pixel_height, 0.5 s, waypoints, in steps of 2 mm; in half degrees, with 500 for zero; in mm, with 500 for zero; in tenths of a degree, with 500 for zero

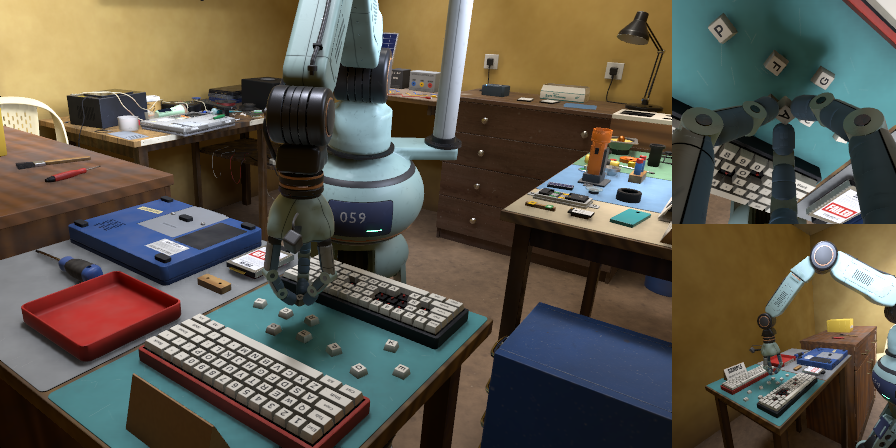R -40 374 711, 0 100 0, -84 0 54, 13, tips 0 -13 146, 13 7 147, -13 7 146. Base. Camera 1257, 1 35 94, 100 -3 0

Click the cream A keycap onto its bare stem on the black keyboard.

R362289441501400500487t500503499i494497497m505497497 B499500500
